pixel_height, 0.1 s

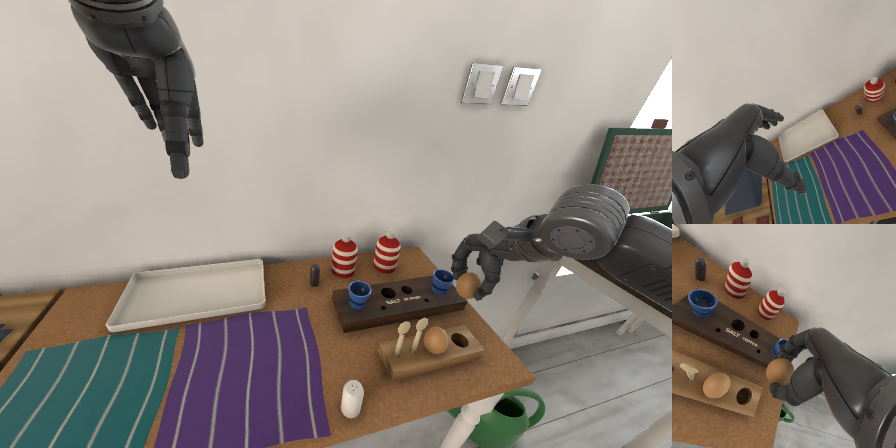R 277 339 383, 0 100 0, -18 0 98, 37, tips 15 18 124, 24 70 125, 7 70 125, -10 42 58, -22 41 53. L -167 95 311, 0 100 0, 32 0 -95, 96, tips 15 12 123, 21 -106 124, 4 -106 125, -13 -107 122, -28 -104 102. Base. Head -19 19. Camera 479, 3 51 86, 100 -7 0

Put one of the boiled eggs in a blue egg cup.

R462269142500503500485t500508499i500496499m500496499r500500499l500500500 L186149384 B500500500
